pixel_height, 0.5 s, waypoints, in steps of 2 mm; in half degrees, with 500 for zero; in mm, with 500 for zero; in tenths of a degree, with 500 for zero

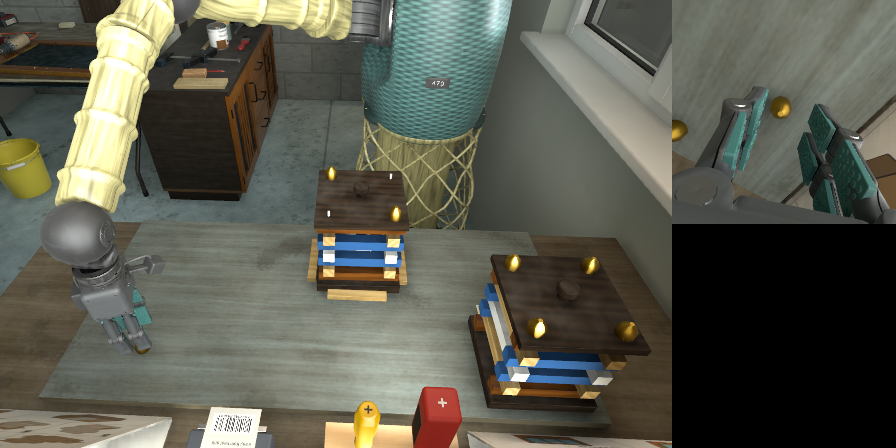R -349 615 409, 0 100 0, 30 0 -95, 42. Base. Camera 1514, 0 67 74, 100 0 0

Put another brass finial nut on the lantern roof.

R139341430 B500500500
